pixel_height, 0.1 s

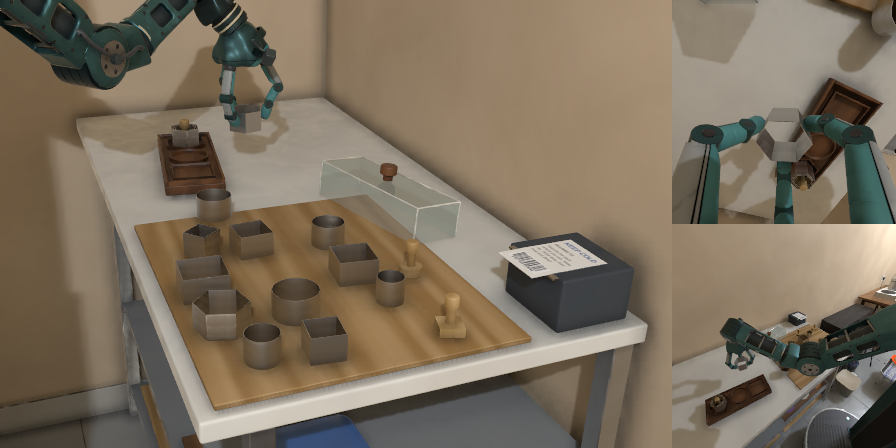R -155 422 1439, 4 100 5, -99 4 -13, 52, tips 0 -34 152, 30 17 152, -29 17 152. Camera 541, 1 40 91, 100 -2 0

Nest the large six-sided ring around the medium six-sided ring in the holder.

R224104121501495500485t500506498i492496498m509495497
